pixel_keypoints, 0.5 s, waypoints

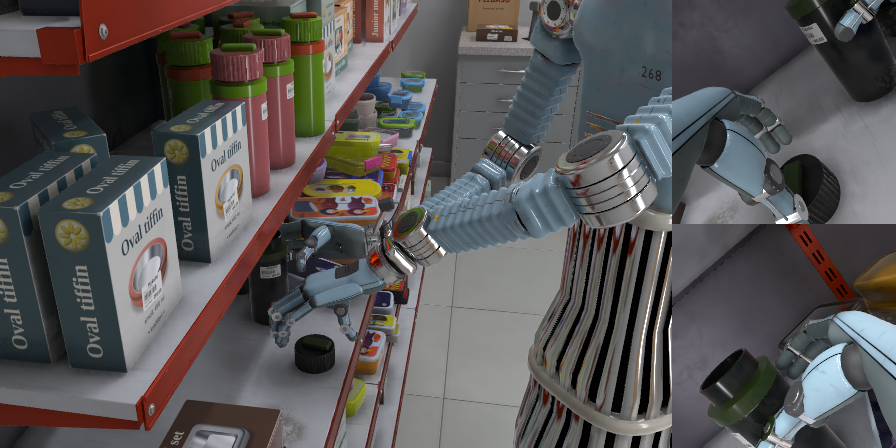R -100 59 1255, -60 52 -61, -79 -26 56, 89, tips 16 36 127, 25 142 127, 6 142 128, -11 143 123, -28 145 106. L -28 177 1135, 1 91 42, 100 1 -4, 94, tips 16 -34 127, 25 -144 128, 6 -144 127, -11 -145 122, -28 -148 106. Camera 695, -1 -91 -42

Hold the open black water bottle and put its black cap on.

R472514479451581480409556475t500505501i500494500m500494499r500494500l500495500 L481585508514680509450678508t500495501i500506500m500506500r500506500l500506500
